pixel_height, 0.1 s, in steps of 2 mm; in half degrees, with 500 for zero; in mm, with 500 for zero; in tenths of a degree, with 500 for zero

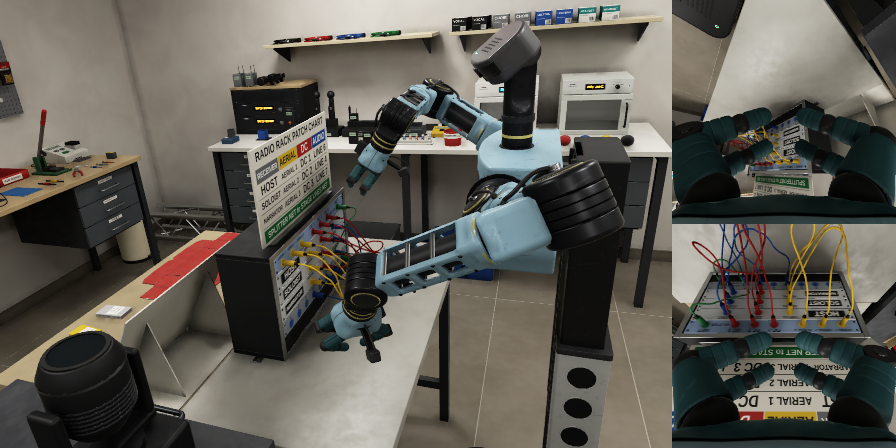R 17 417 1213, -49 85 19, -35 1 -94, 19, tips 19 -18 109, 19 18 109, -19 18 109, -19 -18 109. L -21 562 789, -16 84 52, -96 -1 -29, 21, tips 19 18 109, 19 -19 109, -19 -19 109, -19 19 109. Base. Camera 1607, -3 38 92, 100 8 0

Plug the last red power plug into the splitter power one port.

done
